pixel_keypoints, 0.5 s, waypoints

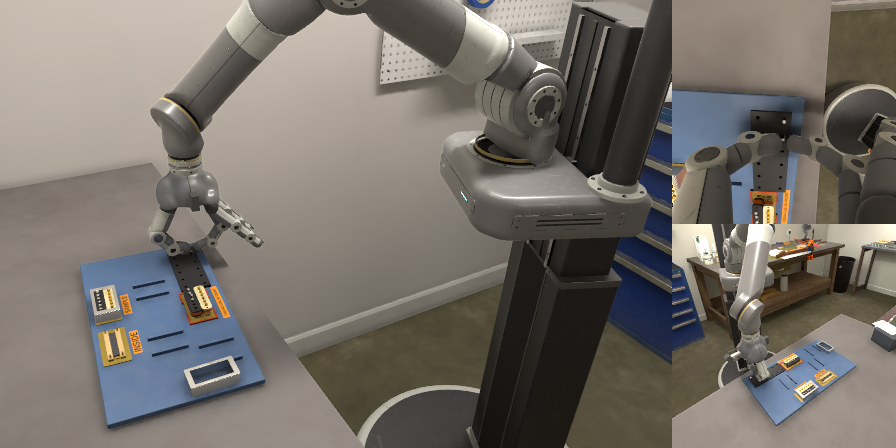R -282 51 1192, -5 86 50, 91 -17 39, 6, tips 0 -15 158, 30 123 159, 0 14 160, -30 124 158. Base. Camera 1566, 4 -86 -51

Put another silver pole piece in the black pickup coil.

R352458501351539501362537500t500505500i500502498m500495500r500502499 B500500500
